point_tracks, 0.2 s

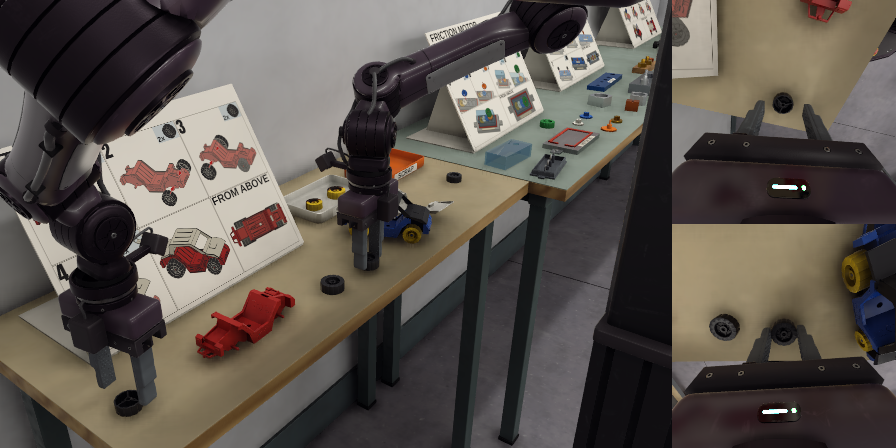R 52 51 1046, 1 89 45, 56 -38 74, 36. L -246 187 752, 2 90 44, 88 19 -43, 54. Base. Camera 536, -2 -90 -45
0: (368.0, 186.7, 0.992)
1: (357.8, 261.5, 1.025)
2: (375.7, 247.2, 1.067)
10: (107.1, 296.1, 0.699)
11: (149.0, 392.4, 0.736)
12: (102.0, 373.4, 0.767)
base: (0.000, 0.000, 0.000)

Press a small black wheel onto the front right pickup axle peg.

0: (367.8, 187.0, 0.992)
1: (354.7, 264.3, 1.019)
2: (378.3, 245.3, 1.074)
10: (108.0, 306.9, 0.705)
11: (137.0, 396.7, 0.750)
12: (114.8, 387.5, 0.765)
